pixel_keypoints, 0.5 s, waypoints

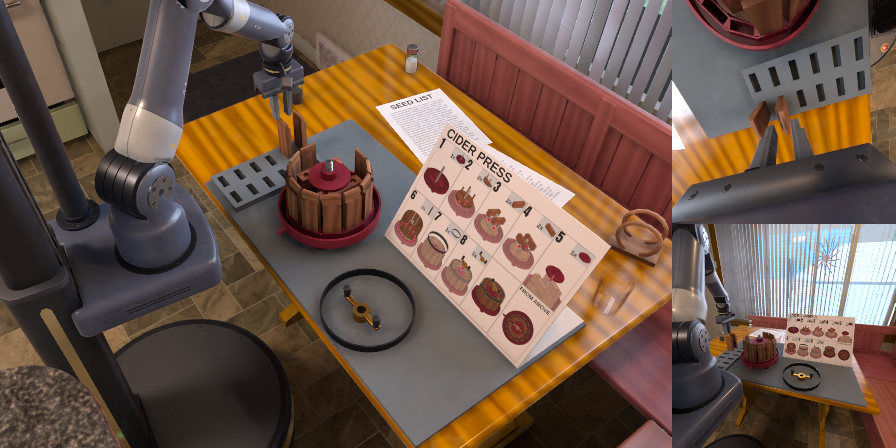R -133 -275 1550, 1 68 73, -83 42 -38, 22. Base. Camera 1862, 0 -68 -73

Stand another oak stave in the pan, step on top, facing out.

R443285514453341513439351513 B500500500
